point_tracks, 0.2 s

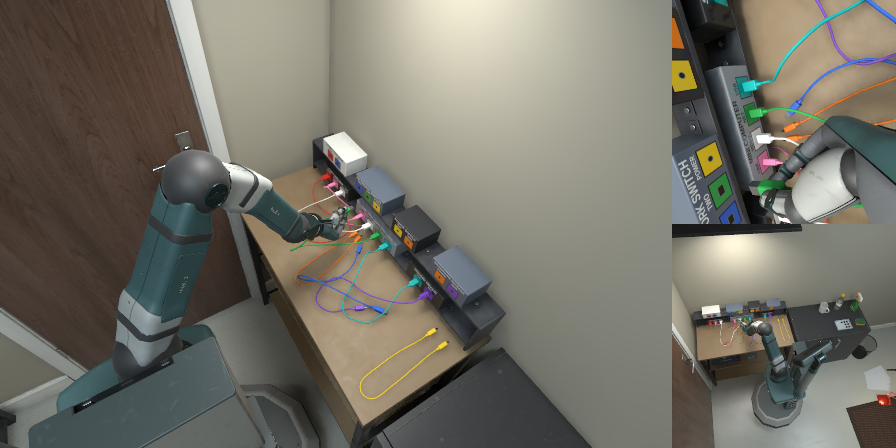R 23 -34 1096, 47 -63 62, 13 74 66, 0, tips 18 36 124, 17 58 125, 7 45 63. Base. Camera 977, 3 -65 -76
0: (323.0, 238.2, 1.022)
1: (342.4, 208.8, 1.090)
2: (343.2, 214.0, 1.103)
3: (0.018, 0.036, 0.124)
4: (0.017, 0.058, 0.125)
5: (0.007, 0.045, 0.063)
base: (0.000, 0.000, 0.000)

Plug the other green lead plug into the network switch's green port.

0: (327.1, 229.8, 1.042)
1: (347.2, 202.5, 1.110)
2: (347.5, 207.6, 1.124)
3: (0.020, 0.057, 0.116)
4: (0.020, 0.036, 0.116)
5: (0.007, 0.045, 0.062)
